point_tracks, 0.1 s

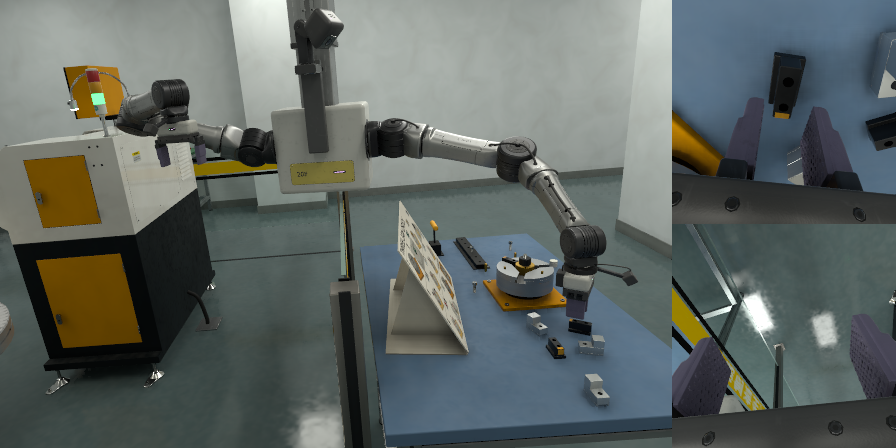R -413 -172 1215, 9 95 30, -99 4 16, 94. L 581 206 1083, 8 95 30, -59 29 -76, 32. Base. Camera 628, -9 -95 -30
0: (173.7, 114.1, 1.179)
1: (202.0, 158.2, 1.205)
2: (162.8, 160.8, 1.224)
10: (579.6, 262.4, 1.047)
11: (573.6, 313.1, 1.064)
12: (577.5, 303.8, 1.103)
base: (0.000, 0.000, 0.000)

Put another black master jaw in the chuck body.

0: (173.6, 114.1, 1.179)
1: (202.0, 158.1, 1.205)
2: (162.8, 160.7, 1.224)
10: (581.3, 265.4, 1.047)
11: (575.5, 316.1, 1.064)
12: (578.9, 306.5, 1.103)
